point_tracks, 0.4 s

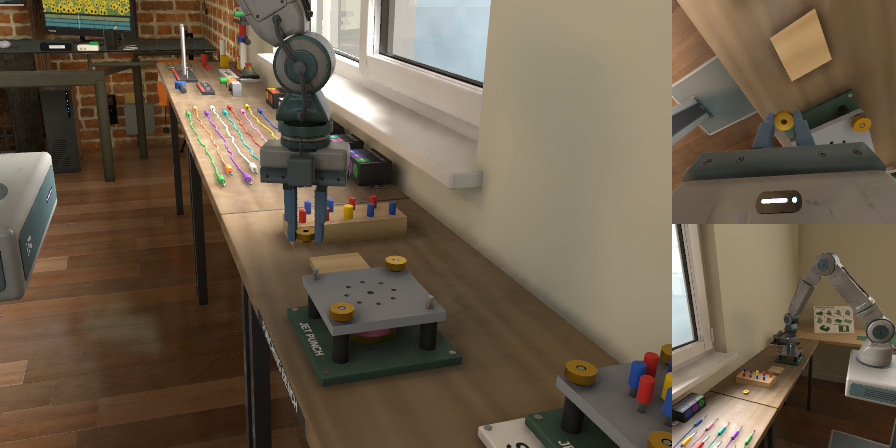R -40 10 907, -1 93 36, 99 5 -11, 25. Base. Camera 428, 2 -94 -35
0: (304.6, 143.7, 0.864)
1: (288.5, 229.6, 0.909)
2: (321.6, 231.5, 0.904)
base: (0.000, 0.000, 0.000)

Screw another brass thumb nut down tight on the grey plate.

0: (315.4, 157.5, 0.798)
1: (307.6, 251.4, 0.838)
2: (323.0, 249.7, 0.843)
